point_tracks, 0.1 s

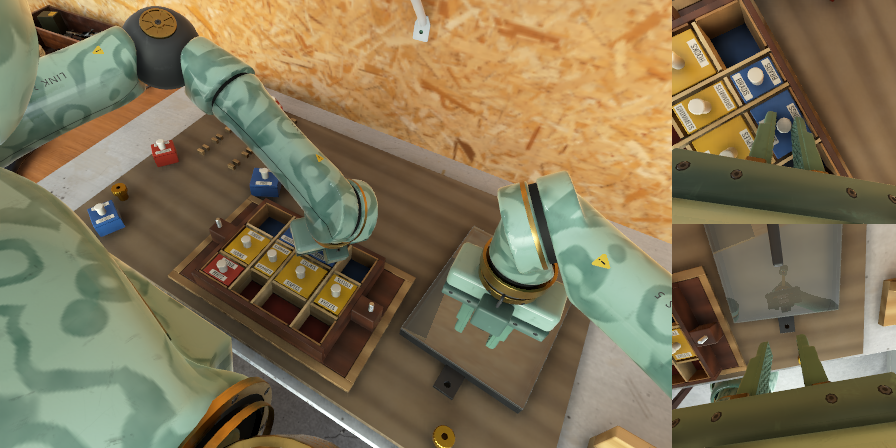R 177 131 516, 0 63 77, 85 41 -33, 30. L -21 33 706, -12 23 96, 96 -22 18, 19. Base. Camera 639, 0 -63 -78
0: (508.8, 276.8, 0.423)
1: (458.4, 318.4, 0.524)
2: (497.0, 338.3, 0.508)
10: (331.0, 226.1, 0.590)
11: (334.1, 239.6, 0.709)
12: (311.7, 244.8, 0.702)
base: (0.000, 0.000, 0.000)

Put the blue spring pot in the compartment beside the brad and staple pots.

0: (508.7, 276.8, 0.423)
1: (458.3, 318.4, 0.524)
2: (497.0, 338.2, 0.508)
10: (330.9, 226.6, 0.590)
11: (336.9, 239.4, 0.710)
12: (308.6, 245.9, 0.702)
